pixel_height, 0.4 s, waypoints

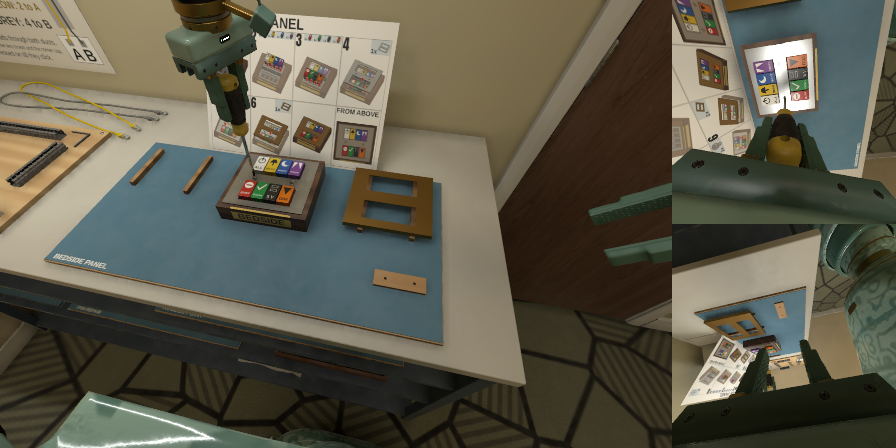R 296 253 184, -69 71 15, -20 1 -98, 44. L -169 262 449, 0 100 2, -54 1 -84, 33. Base. Head 12 52. Camera 473, 0 79 62, 100 0 0

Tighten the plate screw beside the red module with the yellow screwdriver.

R612233221 L234110205500535500487 B500500500
